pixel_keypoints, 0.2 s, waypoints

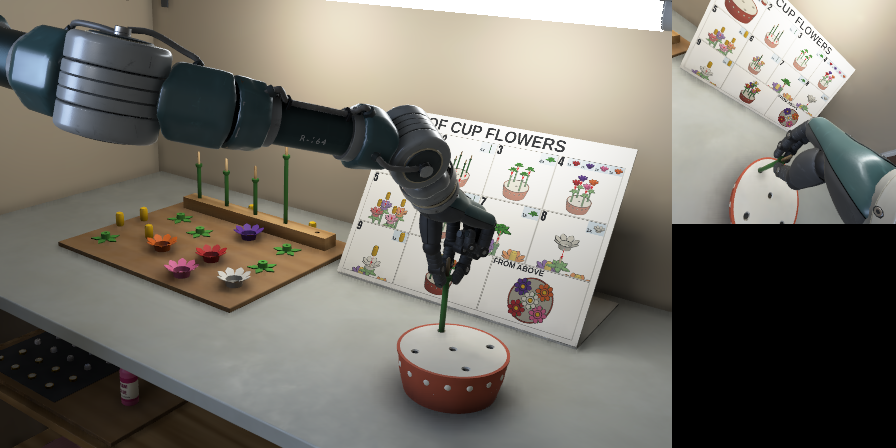R 141 65 1024, -1 93 37, 68 -27 68, 5, tips 15 37 124, 24 56 125, 6 58 125, -10 43 56, -22 42 51. Base. Camera 543, 3 -94 -34

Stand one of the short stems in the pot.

R612449502602584503611576500t500509497i499495498m500494497r500500500l500500500
